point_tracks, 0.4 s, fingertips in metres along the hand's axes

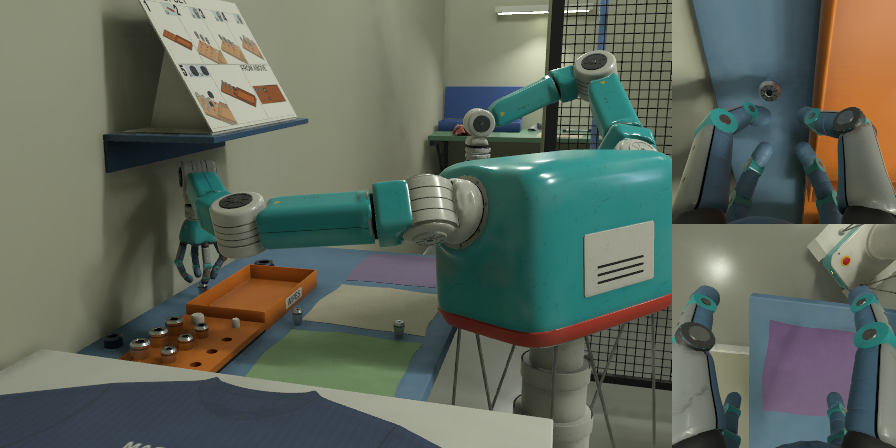R 349 -37 1738, 1 98 22, -83 13 -54, 126, tips 0 -73 123, 72 0 123, 0 72 123, -72 0 123. L -287 109 1486, -2 97 24, 89 -10 44, 35, tips 0 24 123, 24 0 123, 0 -24 123, -24 0 123. Base. Camera 488, -1 -98 -22
0: (476.6, 160.2, 1.712)
1: (495.6, 204.8, 1.778)
2: (453.2, 211.6, 1.699)
3 thumb: (0.000, -0.073, 0.123)
4 index: (0.072, 0.000, 0.123)
5 middle: (0.000, 0.072, 0.123)
6 ring: (-0.072, 0.000, 0.123)
10: (198.5, 219.7, 1.456)
11: (212.7, 272.7, 1.498)
12: (187.6, 276.0, 1.474)
13 thumb: (0.000, 0.024, 0.123)
14 index: (0.024, 0.000, 0.123)
15 middle: (0.000, -0.024, 0.123)
16 ring: (-0.024, 0.000, 0.123)
base: (0.000, 0.000, 0.000)

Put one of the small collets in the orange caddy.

0: (476.6, 160.2, 1.712)
1: (495.7, 204.8, 1.777)
2: (453.3, 211.6, 1.698)
10: (200.4, 219.9, 1.486)
11: (213.7, 272.1, 1.527)
12: (189.2, 275.0, 1.503)
13 thumb: (0.000, 0.024, 0.124)
base: (0.000, 0.000, -0.001)
